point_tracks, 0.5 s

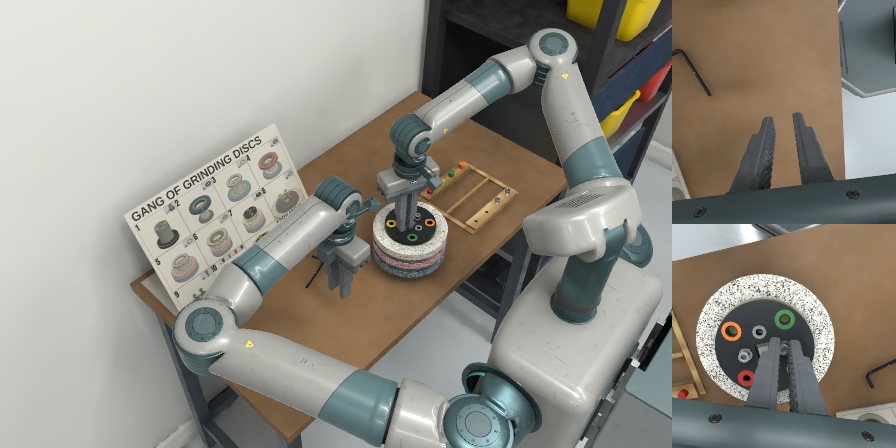R 158 -2 1560, 2 68 73, -91 32 -27, 10. L 7 132 1417, 2 68 73, 72 50 -49, 22. Base. Camera 1275, -2 -68 -73
0: (406.6, 184.5, 1.472)
1: (409.4, 220.1, 1.564)
2: (397.8, 224.3, 1.556)
10: (337.6, 248.9, 1.329)
11: (345.8, 291.9, 1.407)
12: (331.4, 280.9, 1.427)
base: (0.000, 0.000, 0.000)

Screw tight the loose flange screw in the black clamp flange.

0: (406.3, 184.5, 1.472)
1: (406.8, 224.0, 1.556)
2: (399.8, 219.8, 1.565)
10: (337.4, 248.9, 1.329)
11: (345.7, 291.9, 1.407)
12: (331.3, 280.9, 1.427)
